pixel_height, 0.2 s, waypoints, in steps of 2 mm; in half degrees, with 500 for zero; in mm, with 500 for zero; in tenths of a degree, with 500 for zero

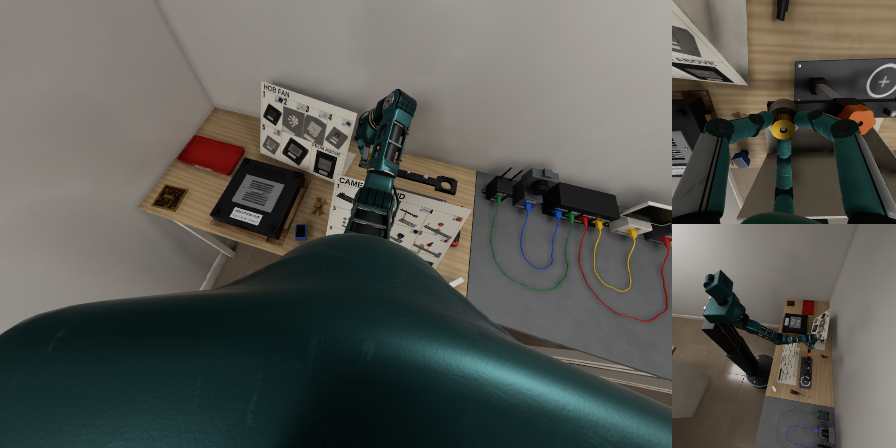R 111 619 540, 1 100 -1, 65 -1 -76, 30, tips 0 -24 153, 20 11 152, -20 12 153. Base. Camera 1691, 0 91 41, 100 0 0

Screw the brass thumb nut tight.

R367154536500450500502t500499500i500500500m500500500 B500500500
